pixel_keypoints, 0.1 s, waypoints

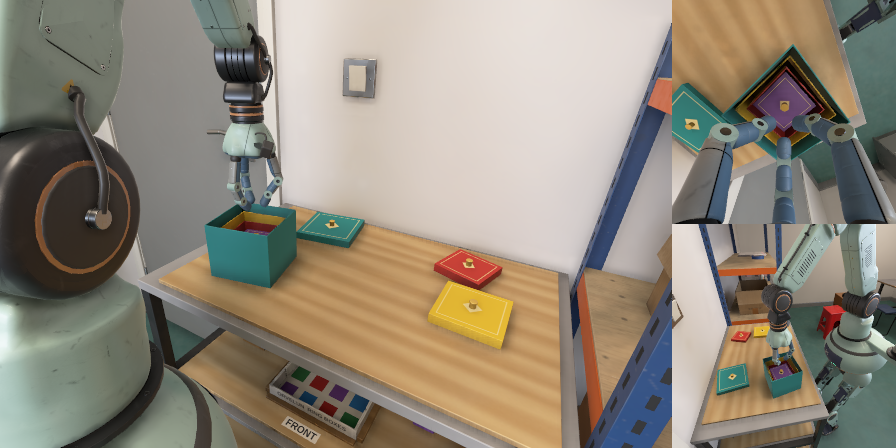R -162 -48 698, -2 92 39, -100 -1 -3, 22, tips 0 -19 147, 17 10 147, -16 9 146. Base. Camera 417, 3 -90 -43

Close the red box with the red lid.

R454372499467466497444463503t500500500i500499499m500500499 B501500500
